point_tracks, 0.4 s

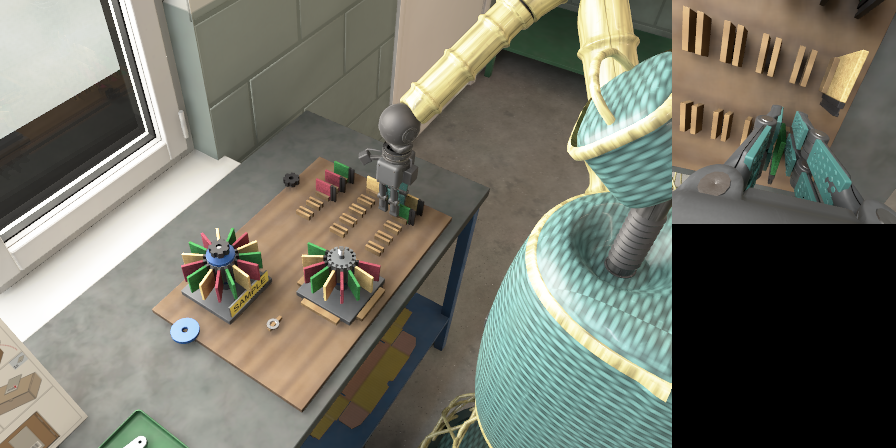R 132 -48 1413, 0 69 73, 57 -60 56, 15. Camera 1046, 0 -69 -73
0: (394.8, 164.0, 1.325)
1: (387.3, 206.9, 1.403)
2: (395.0, 198.3, 1.423)

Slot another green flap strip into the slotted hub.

0: (394.9, 165.4, 1.329)
1: (387.2, 208.1, 1.406)
2: (394.9, 199.5, 1.426)
